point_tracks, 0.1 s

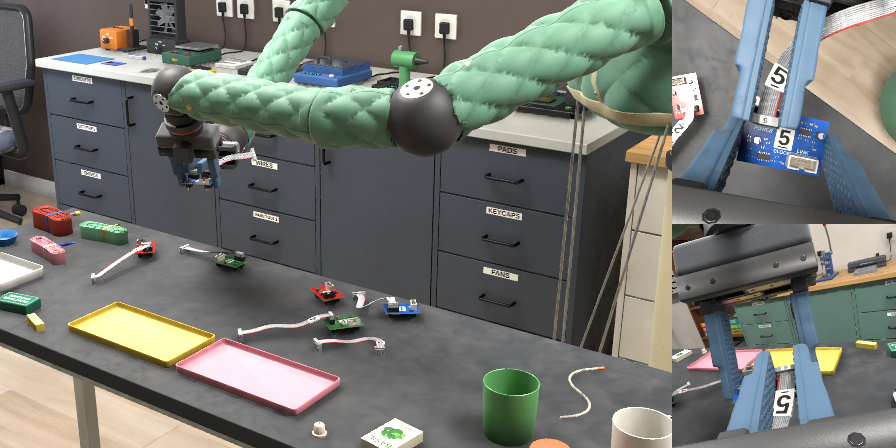R -273 -111 1892, -20 30 -93, -98 -5 19, 16. L -262 -85 1873, 10 73 68, 98 6 -21, 59. Camera 1521, 0 -94 -34
0: (213.2, 151.0, 2.004)
1: (202.6, 165.8, 1.888)
2: (184.9, 165.1, 1.895)
10: (185.5, 129.0, 1.791)
11: (217.8, 179.7, 1.865)
12: (178.8, 177.6, 1.881)

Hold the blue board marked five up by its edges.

0: (213.1, 150.5, 2.004)
1: (198.7, 165.1, 1.890)
2: (188.8, 164.7, 1.894)
10: (185.5, 130.0, 1.791)
11: (215.3, 180.6, 1.866)
12: (181.1, 178.8, 1.880)
